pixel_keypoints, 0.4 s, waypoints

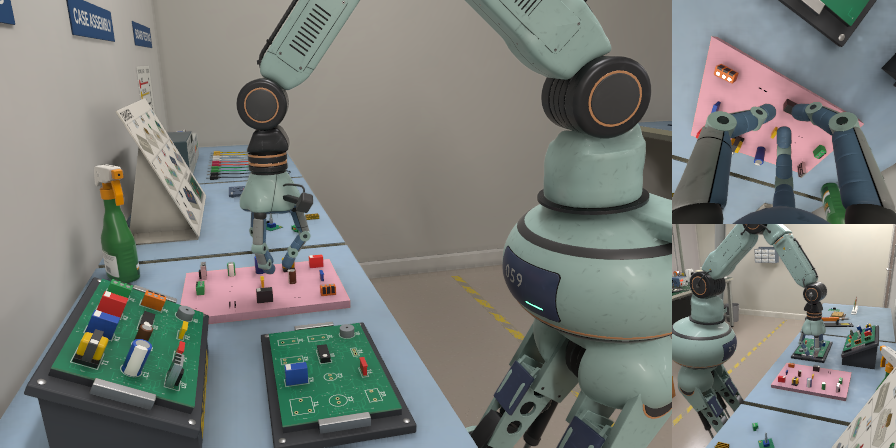R -100 60 843, 3 95 30, -98 9 -17, 22, tips 0 -19 146, 16 9 146, -17 10 146. Base. Camera 400, -3 -95 -31

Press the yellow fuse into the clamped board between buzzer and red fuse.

R416456583432553580412556581t500500500i500500500m500500500 B500500500
